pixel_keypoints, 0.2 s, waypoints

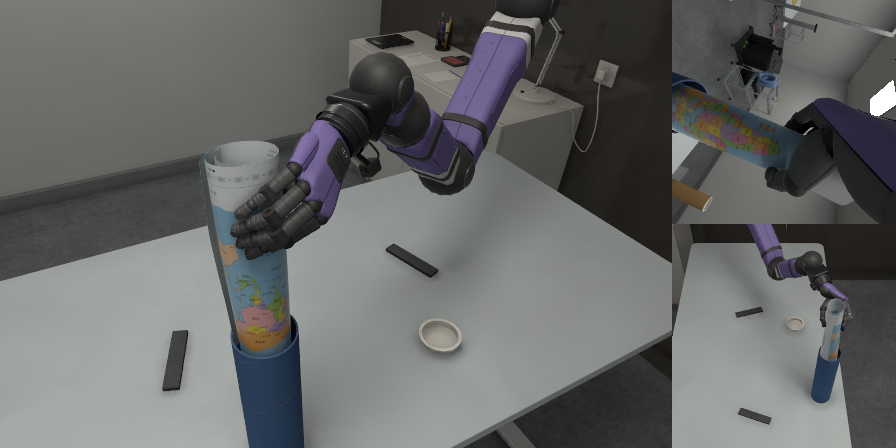R -92 5 549, -88 47 8, 24 58 -78, 47, tips 15 17 122, 21 78 123, 4 78 123, -13 79 119, -28 80 107. Base. Camera 807, 1 -81 -59

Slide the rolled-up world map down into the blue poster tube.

R512426500411481497418531503t500501500i500499500m500499500r500500500l500500500 B500500500
